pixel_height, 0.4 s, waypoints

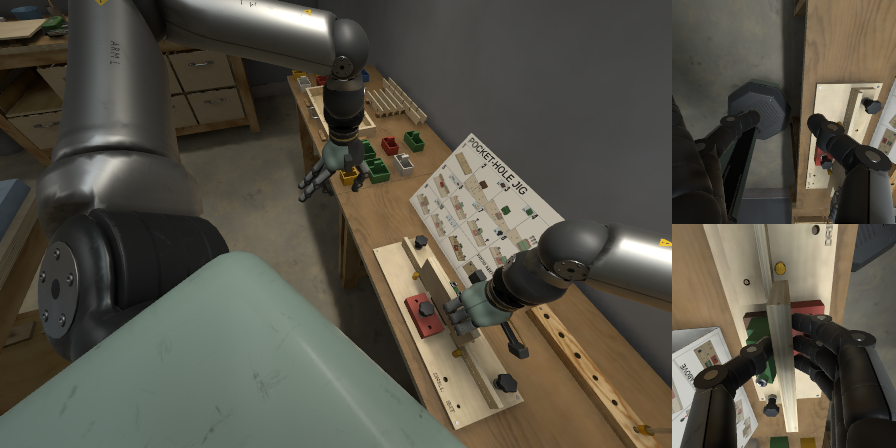R 284 579 180, -2 100 6, -96 0 -28, 12, tips 0 -16 144, 23 14 146, 0 14 146, -23 14 146. L 16 458 458, 1 100 1, 98 -1 20, 44, tips 0 32 145, 23 -100 132, 0 -30 146, -23 -103 129. Base. Head 42 53. Camera 733, 0 80 60, 100 0 0

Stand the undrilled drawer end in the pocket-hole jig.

R462318144500500500488t500522490i500488495m500486494r500486494 L342188276499500501501t500500500i500496497m500499500r500500499 B500500500 E500500
